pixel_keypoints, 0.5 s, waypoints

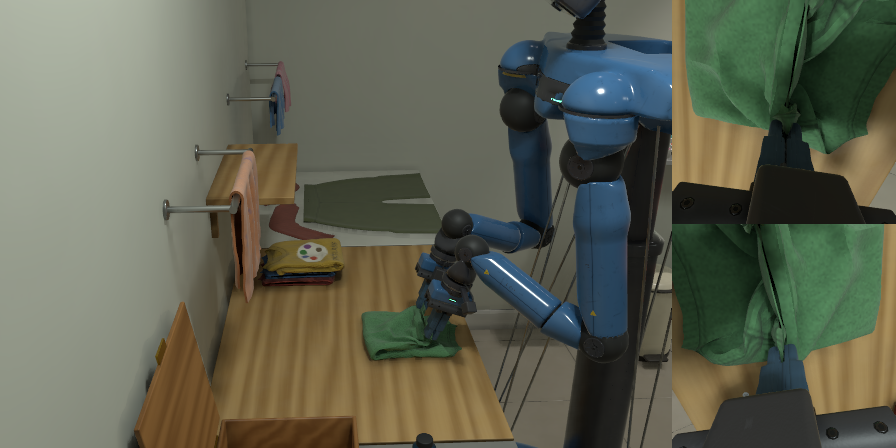R 218 200 1731, -34 89 29, -94 -31 -14, 3. L 223 252 1600, -34 86 39, 94 30 18, 6. Base. Camera 901, -1 -92 -38

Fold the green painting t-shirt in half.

R610565505597630505590626506 L623610506610675506597670506 B500500500
